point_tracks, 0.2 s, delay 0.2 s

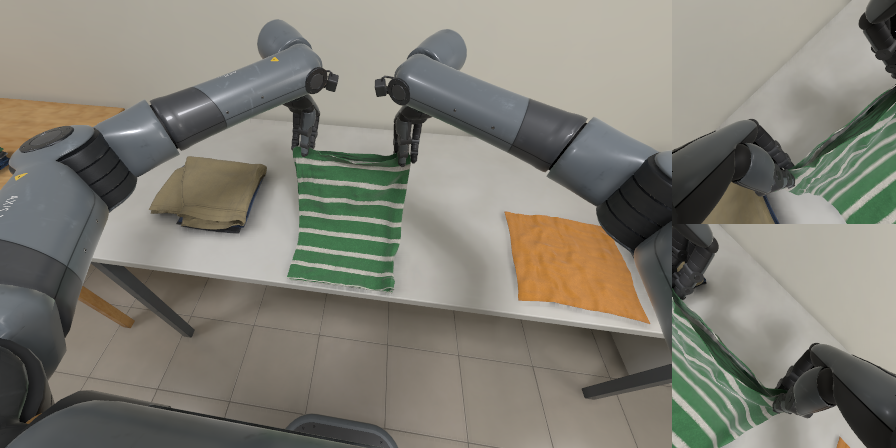R 148 -150 662, -1 87 50, 3 -50 87, 0, tips 16 38 125, 24 52 126, 6 53 126, -13 47 121. L -69 -176 681, -9 86 50, -20 48 -86, 0, tips 16 -38 125, 24 -53 126, 6 -53 126, -13 -47 121. Base. Head 9 52. Camera 1464, 0 -62 -78
0: (407.4, 99.6, 0.602)
1: (400.9, 158.1, 0.653)
2: (399.5, 155.4, 0.670)
3: (0.016, 0.038, 0.125)
4: (0.024, 0.052, 0.126)
5: (0.006, 0.053, 0.126)
6: (-0.013, 0.047, 0.121)
10: (307.6, 91.5, 0.622)
11: (304.1, 148.5, 0.673)
12: (306.6, 146.3, 0.690)
13: (0.016, -0.038, 0.125)
14: (0.024, -0.053, 0.126)
15: (0.006, -0.053, 0.126)
16: (-0.013, -0.047, 0.121)
base: (0.000, 0.000, 0.000)
head: (0.150, 0.900)

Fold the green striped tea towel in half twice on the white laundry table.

0: (407.6, 99.1, 0.604)
1: (401.1, 157.4, 0.655)
2: (399.6, 154.7, 0.673)
3: (0.018, 0.055, 0.120)
4: (0.023, 0.043, 0.122)
5: (0.006, 0.048, 0.123)
6: (-0.012, 0.047, 0.121)
10: (307.5, 91.1, 0.624)
11: (304.1, 148.0, 0.675)
12: (306.5, 145.8, 0.692)
13: (0.019, -0.064, 0.115)
14: (0.023, -0.037, 0.119)
15: (0.006, -0.045, 0.122)
16: (-0.012, -0.047, 0.121)
